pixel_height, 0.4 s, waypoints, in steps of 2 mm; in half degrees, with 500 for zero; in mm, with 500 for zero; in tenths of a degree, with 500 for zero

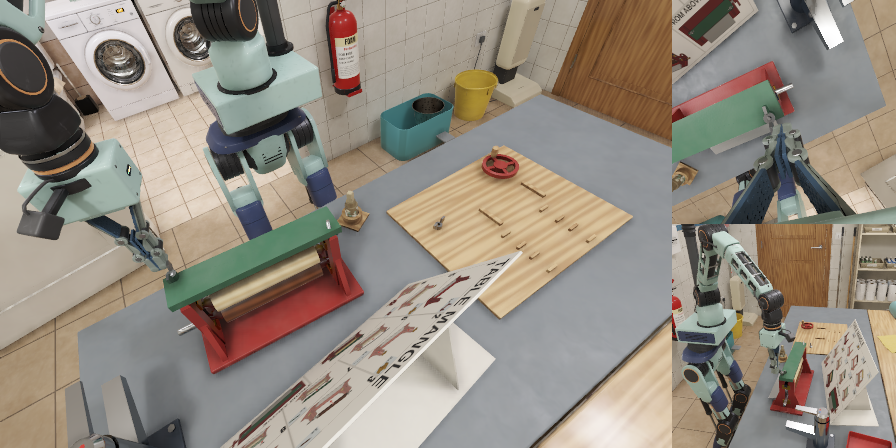R -317 375 287, 0 100 -1, -95 0 -32, 0. Base. Camera 1407, -8 75 66, 99 11 0

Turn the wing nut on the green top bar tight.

R180252516501484501500 B501500500
